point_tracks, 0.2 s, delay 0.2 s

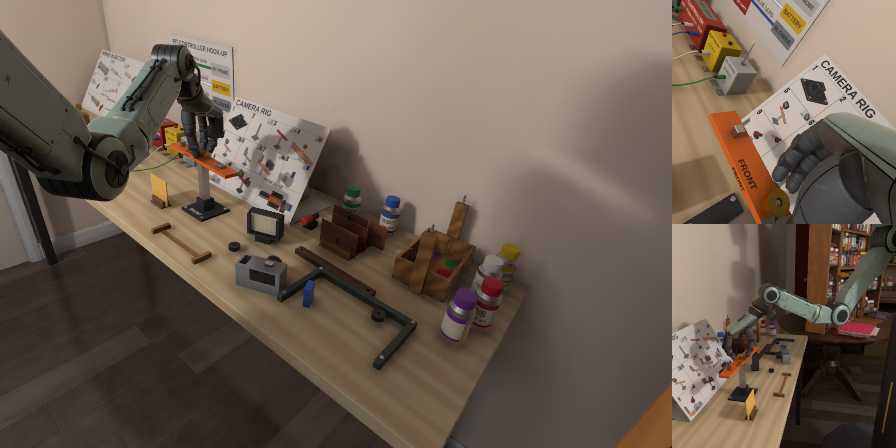R -365 -206 1004, -10 86 50, 18 -48 86, 38, tips 20 28 149, 31 84 150, 8 85 150, -13 48 79. Base. Camera 1354, 11 -86 -50
0: (197.0, 102.4, 0.944)
1: (195.5, 150.7, 0.979)
2: (206.0, 144.4, 1.029)
3: (0.020, 0.028, 0.149)
4: (0.031, 0.084, 0.150)
5: (0.008, 0.085, 0.150)
6: (-0.013, 0.048, 0.079)
base: (0.000, 0.000, 0.000)

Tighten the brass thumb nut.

0: (197.6, 103.0, 0.945)
1: (201.8, 151.6, 0.982)
2: (200.1, 144.5, 1.027)
4: (0.031, 0.085, 0.151)
